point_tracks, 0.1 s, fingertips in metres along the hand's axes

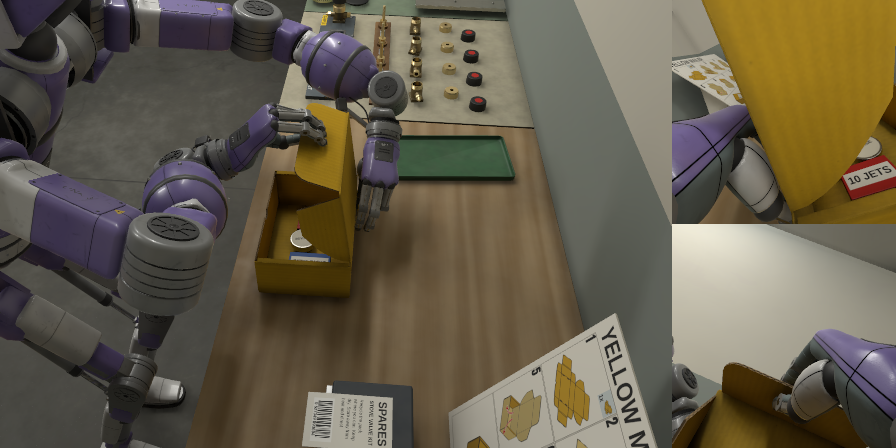R -31 -144 942, 94 6 34, 29 -66 -70, 0, tips 15 41 123, 18 53 124, 5 53 124, -14 53 122. L 47 -19 1087, -21 85 48, -7 -51 86, 60, tips 14 -10 124, 23 -85 125, 6 -84 125, -10 -40 66. Base. Camera 813, 1 -70 -71
0: (239.8, 123.0, 0.901)
1: (313.7, 136.5, 0.949)
2: (317.1, 126.8, 0.935)
3 thumb: (0.015, 0.041, 0.123)
4 index: (0.018, 0.053, 0.124)
5 middle: (0.005, 0.053, 0.124)
6 ring: (-0.014, 0.053, 0.122)
10: (376.8, 152.6, 1.029)
11: (358.4, 201.9, 1.122)
12: (362.9, 223.5, 1.053)
13 thumb: (0.014, -0.010, 0.124)
14 index: (0.023, -0.085, 0.125)
15 middle: (0.006, -0.084, 0.125)
16 ring: (-0.010, -0.040, 0.066)
base: (0.000, 0.000, 0.000)

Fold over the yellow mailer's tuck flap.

0: (241.1, 127.9, 0.909)
1: (314.6, 140.7, 0.955)
2: (317.9, 131.2, 0.941)
3 thumb: (0.018, 0.068, 0.110)
4 index: (0.020, 0.036, 0.117)
5 middle: (0.005, 0.045, 0.120)
6 ring: (-0.012, 0.044, 0.118)
10: (376.9, 152.7, 1.030)
11: (358.3, 201.8, 1.123)
12: (363.1, 223.8, 1.053)
13 thumb: (0.017, -0.008, 0.124)
14 index: (0.024, -0.085, 0.125)
15 middle: (0.007, -0.085, 0.125)
16 ring: (-0.010, -0.041, 0.066)
